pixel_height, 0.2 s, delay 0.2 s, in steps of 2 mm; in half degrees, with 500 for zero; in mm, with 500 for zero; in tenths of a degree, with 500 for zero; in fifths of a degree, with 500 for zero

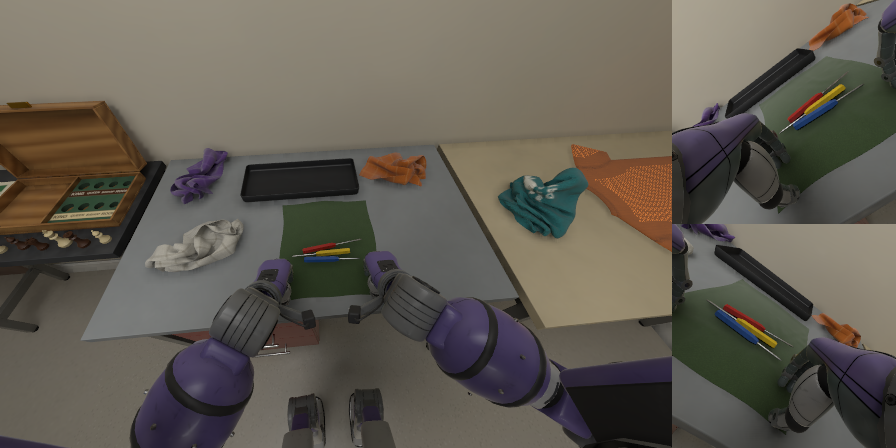R 85 517 196, 0 100 3, -8 -3 100, 31, tips 15 24 125, 21 70 125, 4 70 125, -12 71 122. L -115 517 179, 0 100 3, 8 3 -100, 31, tips 15 -24 124, 21 -70 126, 4 -70 125, -12 -70 122. Base. Head -5 55. Camera 1341, 0 82 57, 100 0 0

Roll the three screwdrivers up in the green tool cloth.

R370282407500500500501t500500500i500499499m500500500r500500500 L287289407500500500499t500500500i500500500m500500500r500500500
